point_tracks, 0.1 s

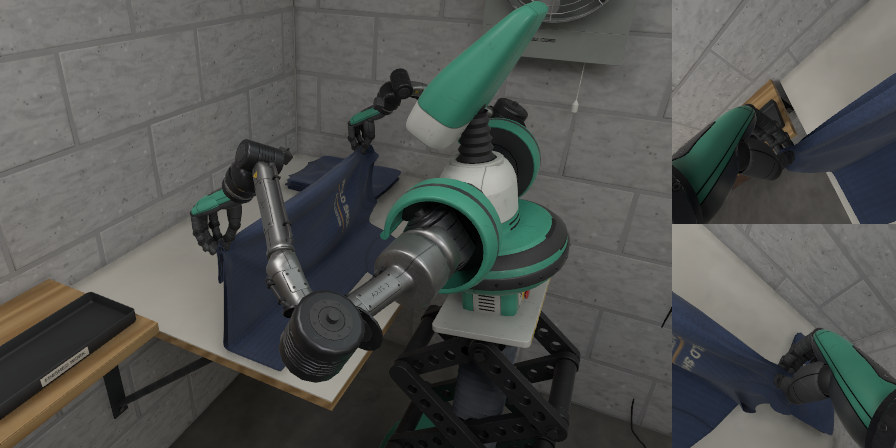R 72 -209 1494, 2 86 51, -89 -22 40, 0, tips 16 42 123, 19 58 126, 3 57 126, -13 50 122, -28 51 109. L -217 38 1015, -3 90 43, 88 23 -41, 0, tips 16 -41 123, 21 -56 126, 4 -54 126, -13 -48 122, -28 -49 109. Base. Camera 1563, 1 -88 -47
0: (360.8, 107.4, 1.433)
1: (363.7, 149.4, 1.489)
2: (357.2, 148.2, 1.498)
3: (0.016, 0.042, 0.123)
4: (0.019, 0.058, 0.126)
5: (0.003, 0.057, 0.126)
6: (-0.013, 0.050, 0.122)
7: (-0.028, 0.051, 0.109)
10: (217.6, 184.3, 0.963)
11: (225.7, 244.0, 1.011)
12: (217.4, 241.5, 1.019)
13: (0.016, -0.041, 0.123)
14: (0.021, -0.056, 0.126)
15: (0.004, -0.054, 0.126)
16: (-0.013, -0.048, 0.122)
17: (-0.028, -0.049, 0.109)
base: (0.000, 0.000, 0.000)

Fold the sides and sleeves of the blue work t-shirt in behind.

0: (360.7, 107.6, 1.433)
1: (363.6, 149.5, 1.490)
2: (357.2, 148.4, 1.498)
3: (0.020, 0.076, 0.102)
4: (0.020, 0.033, 0.114)
5: (0.005, 0.043, 0.119)
6: (-0.012, 0.049, 0.122)
10: (217.5, 184.1, 0.962)
11: (225.6, 243.9, 1.010)
12: (217.3, 241.4, 1.018)
13: (0.021, -0.077, 0.102)
14: (0.019, -0.032, 0.115)
15: (0.005, -0.042, 0.119)
16: (-0.013, -0.047, 0.122)
17: (-0.028, -0.050, 0.109)
